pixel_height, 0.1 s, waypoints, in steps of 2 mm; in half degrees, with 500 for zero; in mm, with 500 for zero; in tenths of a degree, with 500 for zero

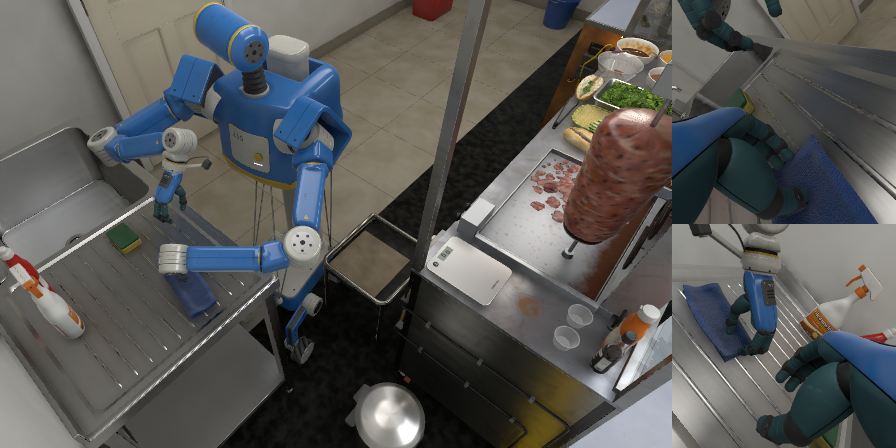R -487 1006 884, -2 100 -2, -50 -2 -86, 42, tips 15 18 124, 21 75 125, 4 75 126. L -473 1111 739, 0 100 0, 68 0 -73, 33, tips 15 -23 124, 21 -71 126, 4 -71 125. Base. Camera 2026, -1 77 64, 100 1 0

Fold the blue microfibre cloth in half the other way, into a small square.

R175212510500500500499t500500500i500500500m500500500 L179273456500499500494t500496501i500505500m500505501
